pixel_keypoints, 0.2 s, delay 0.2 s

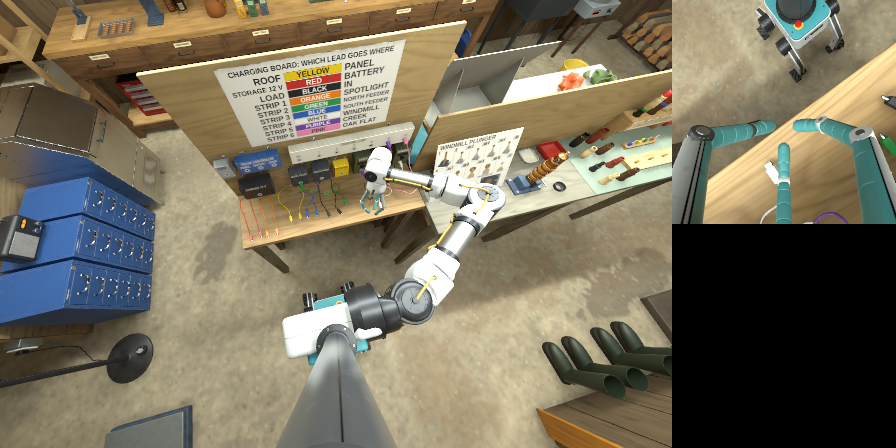R 178 -63 1077, 5 61 79, -58 -63 52, 25, tips 0 -19 200, 17 10 200, -16 9 200. Base. Camera 1048, 0 -38 -93

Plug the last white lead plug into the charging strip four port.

R549438549549473531546465538t500500500i500500500m500501500 B500500500
